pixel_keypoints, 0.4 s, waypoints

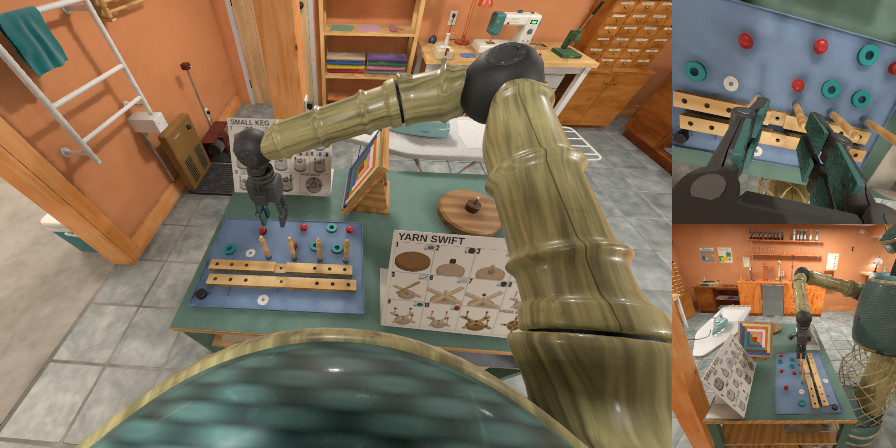R -183 -22 749, 1 64 76, 99 8 -8, 43. Base. Head 3 50. Camera 1564, 0 -64 -77

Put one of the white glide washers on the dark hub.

R396454532399496527419497531 B500500500
